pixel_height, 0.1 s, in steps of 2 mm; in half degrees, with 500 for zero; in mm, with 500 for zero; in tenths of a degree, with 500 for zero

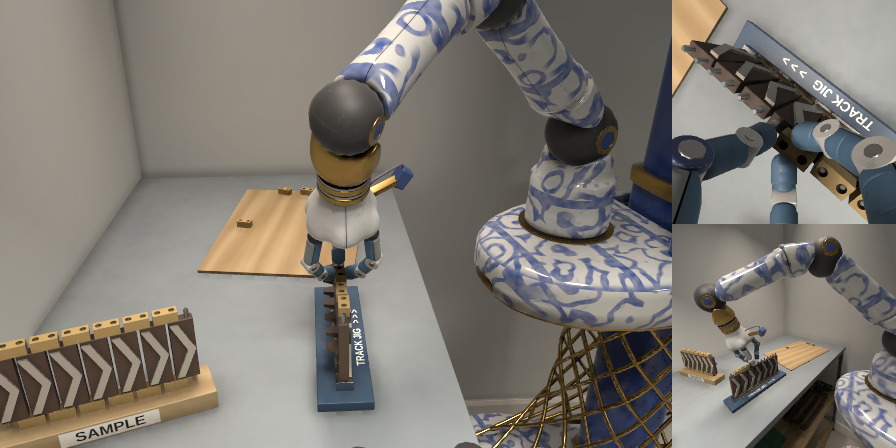R 1 389 688, -3 90 43, 9 43 -90, 13, tips 0 -14 147, 13 7 147, -13 7 146. Base. Camera 1375, 0 43 90, 100 1 0

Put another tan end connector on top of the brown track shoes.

R339266492500502500487t500500500i494499498m507500497 B500500500
